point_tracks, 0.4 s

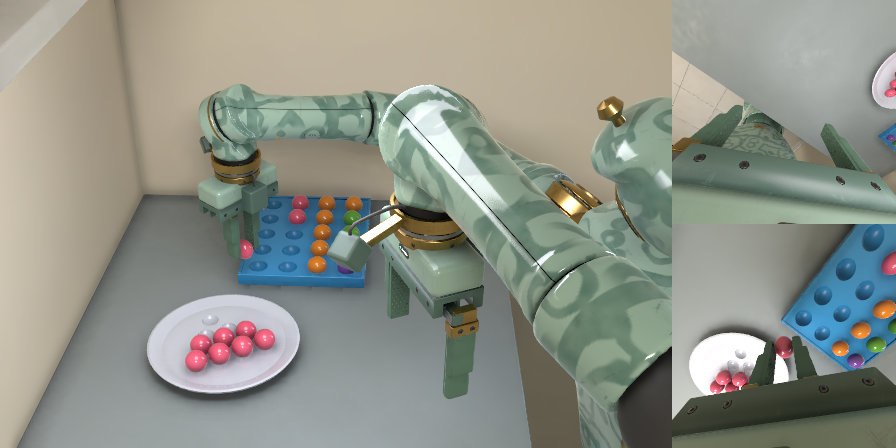R -137 30 1325, 1 84 55, 68 -40 61, 24. L 82 108 822, 2 85 53, -36 -49 79, 110. Base. Camera 813, -1 -85 -53
0: (236.4, 172.8, 1.260)
1: (230.8, 249.6, 1.312)
2: (253.1, 237.1, 1.339)
10: (429.6, 230.6, 0.758)
11: (395.1, 300.9, 0.873)
12: (457.4, 386.0, 0.770)
base: (0.000, 0.000, 0.000)

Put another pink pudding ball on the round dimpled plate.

0: (218.7, 212.3, 1.186)
1: (211.4, 290.2, 1.242)
2: (239.5, 280.5, 1.260)
10: (429.7, 230.8, 0.757)
11: (395.1, 301.0, 0.873)
12: (457.4, 386.2, 0.770)
